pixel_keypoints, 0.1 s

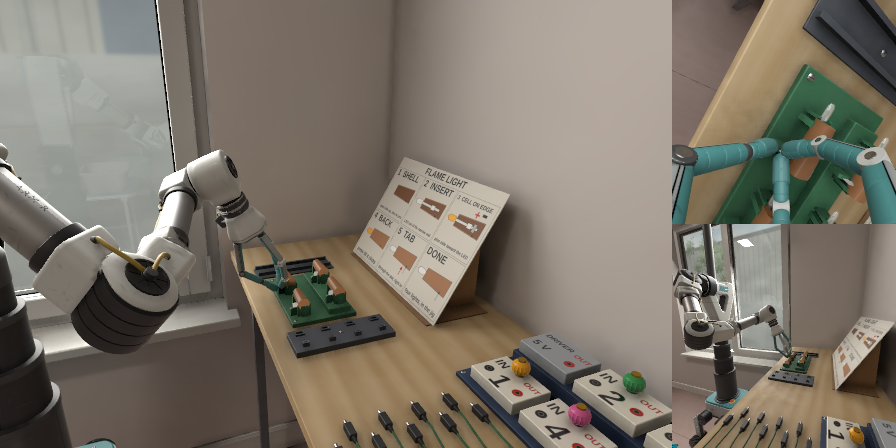R -126 133 1004, 37 79 49, 85 -50 17, 3, tips 0 -13 200, 5 1 197, -5 0 197. Base. Camera 492, 0 -95 -33

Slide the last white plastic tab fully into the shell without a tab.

R419525500441590500447583499t500500500i497500499m501502500 B500500500
